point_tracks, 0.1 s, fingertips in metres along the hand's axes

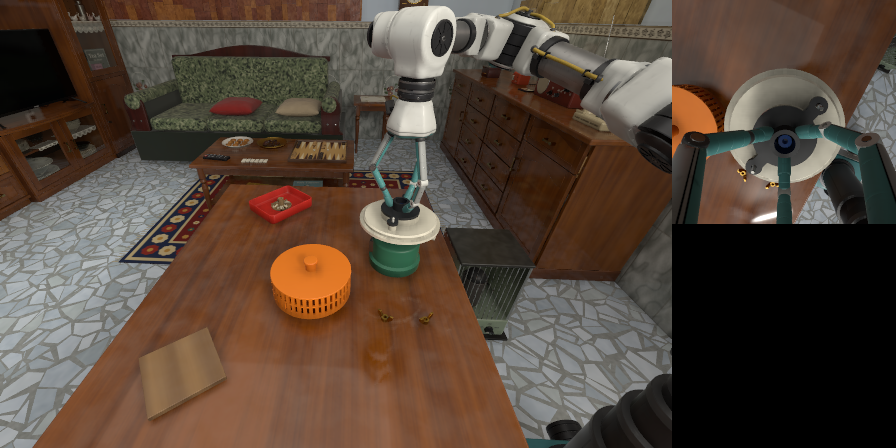R 133 -44 627, 0 83 56, 98 10 -15, 28, tips 0 -19 199, 18 11 199, -17 10 199. Base. Camera 470, 0 -83 -56
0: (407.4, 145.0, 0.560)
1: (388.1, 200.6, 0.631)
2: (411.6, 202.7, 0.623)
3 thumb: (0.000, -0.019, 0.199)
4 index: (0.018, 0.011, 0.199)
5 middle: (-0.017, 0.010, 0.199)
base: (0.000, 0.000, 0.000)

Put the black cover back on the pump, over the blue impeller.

0: (407.4, 145.2, 0.559)
1: (391.6, 201.2, 0.629)
2: (408.0, 202.6, 0.624)
3 thumb: (0.000, -0.010, 0.196)
4 index: (0.005, 0.004, 0.194)
5 middle: (-0.004, 0.002, 0.194)
